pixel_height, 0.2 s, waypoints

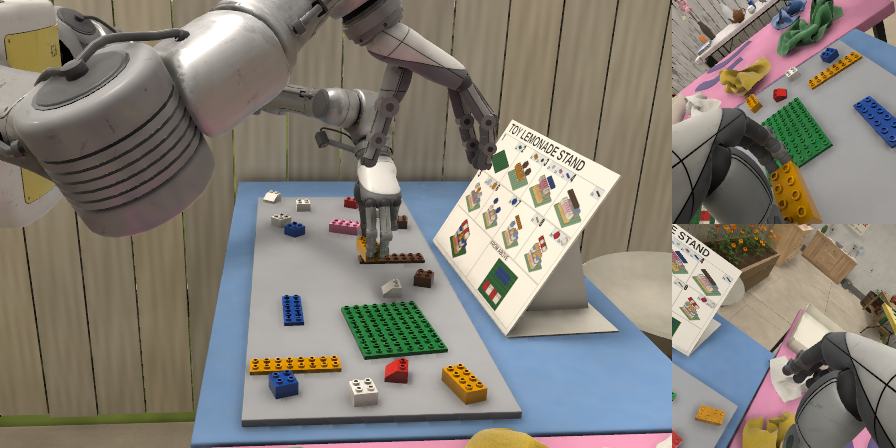R 101 188 759, 0 100 0, 100 0 8, 104, tips 9 -10 133, 25 112 135, 7 113 135, -11 113 131. L 69 437 1125, -1 100 1, -21 -1 98, 58, tips 12 -12 134, 26 -86 135, 7 -86 135, -12 -47 60. Base. Camera 538, 1 34 94, 100 -2 0

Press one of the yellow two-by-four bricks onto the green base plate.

R422154350500500500500 L368266081500500499485t502470495i499516498m500515496r500501500 B500500500
